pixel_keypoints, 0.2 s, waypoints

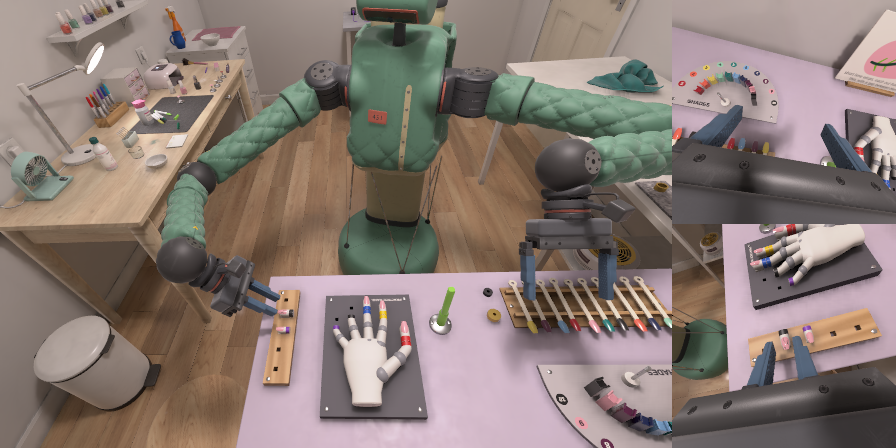R -140 176 707, 73 52 45, -7 71 -70, 25. L 383 113 534, 2 100 2, -100 2 7, 110. Base. Camera 675, -7 -70 -71

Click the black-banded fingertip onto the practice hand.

R400596524447615525444642525 L728492500 B500500500
